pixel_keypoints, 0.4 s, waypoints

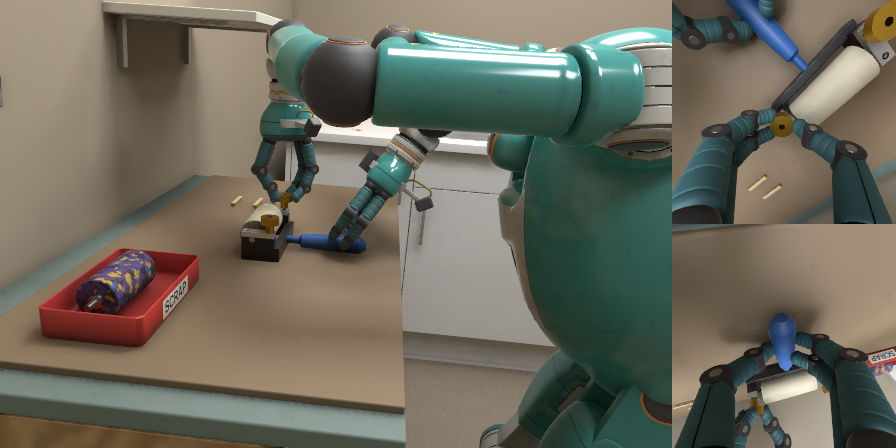R 10 18 896, -60 79 10, -7 7 -99, 18, tips 0 -18 145, 12 19 147, -12 14 145. L -86 -52 945, -6 96 28, -82 11 -56, 16, tips 0 17 145, 12 -16 146, -12 -17 146. Base. Camera 309, 7 -96 -29

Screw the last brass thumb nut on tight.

R551424500506516493504517508t500509497i500489496m500495498 L451342501442450515454452487t500486495i500510497m500511496 B500500500
